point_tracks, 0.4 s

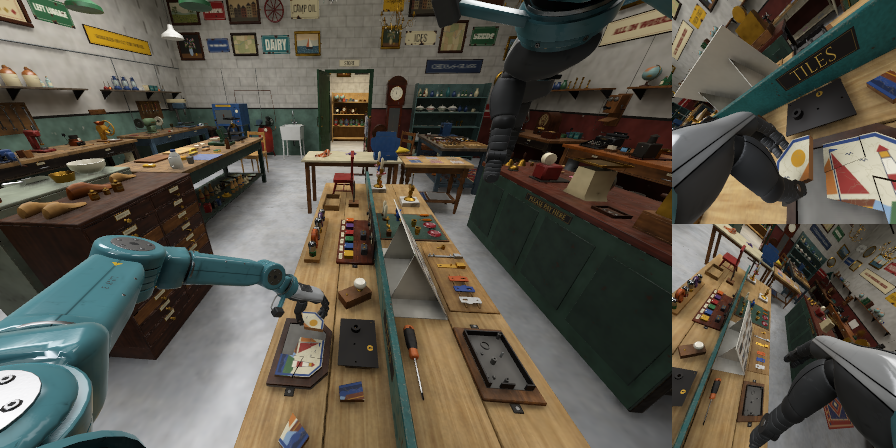R 209 -81 311, 0 88 47, 55 -39 74, 96, tips 15 -12 123, 21 106 124, 4 106 125. L -71 284 719, 0 88 47, -91 20 -37, 47, tips 14 -13 124, 21 -77 125, 4 -73 125. Base. Camera 663, 0 -88 -47
0: (529.1, 48.7, 0.255)
1: (491.3, 171.2, 0.268)
2: (495.9, 153.2, 0.354)
3: (0.015, -0.012, 0.123)
4: (0.021, 0.106, 0.124)
5: (0.004, 0.106, 0.125)
10: (309.6, 286.8, 0.663)
11: (301.0, 320.6, 0.707)
12: (321.8, 312.9, 0.732)
13: (0.014, -0.013, 0.124)
14: (0.021, -0.077, 0.125)
15: (0.004, -0.073, 0.125)
base: (0.000, 0.000, 0.000)

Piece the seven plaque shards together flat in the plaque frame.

0: (528.3, 48.8, 0.255)
1: (490.7, 171.2, 0.269)
2: (495.4, 153.2, 0.354)
10: (310.2, 293.7, 0.674)
11: (304.0, 325.7, 0.721)
12: (320.0, 319.6, 0.740)
13: (0.015, -0.027, 0.122)
14: (0.020, -0.068, 0.124)
15: (0.004, -0.068, 0.124)
